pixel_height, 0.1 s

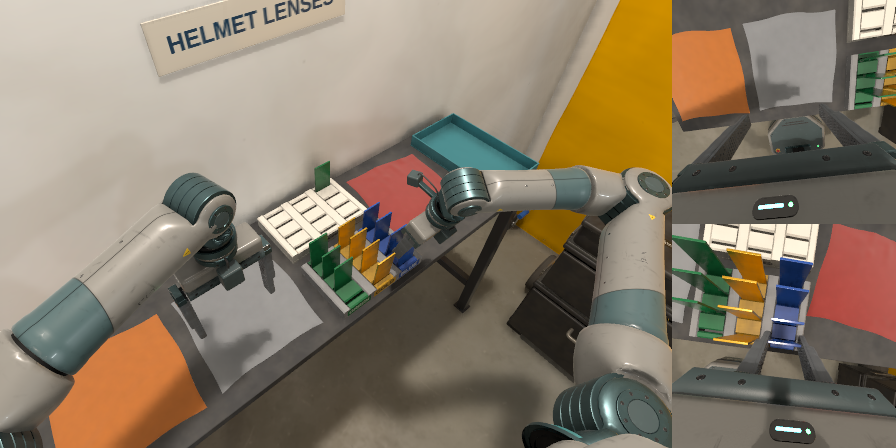R 173 741 573, -22 94 27, 77 0 64, 50. L -170 641 356, 0 100 0, 77 0 64, 128. Base. Camera 829, 1 76 65, 100 -1 0

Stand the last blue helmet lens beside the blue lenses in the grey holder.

R407245087500500500514 L235306188 B500500500
